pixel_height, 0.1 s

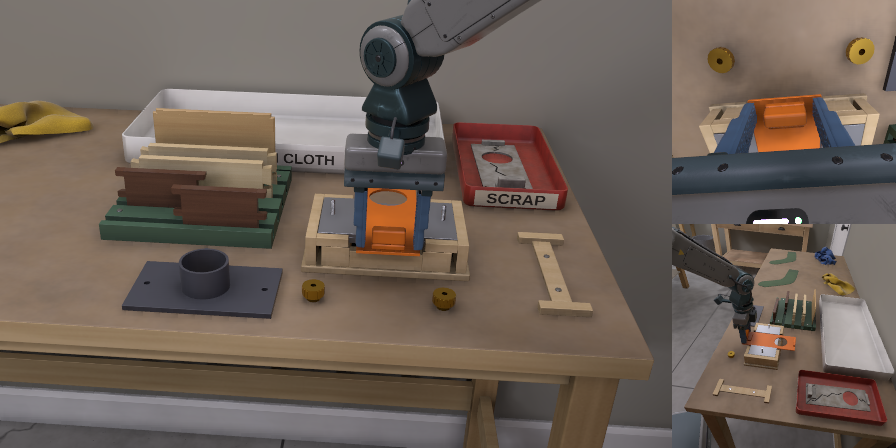R 73 431 778, 0 100 1, -100 0 6, 58. Camera 496, 1 47 88, 100 -2 0

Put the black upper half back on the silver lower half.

R388233070500500500500
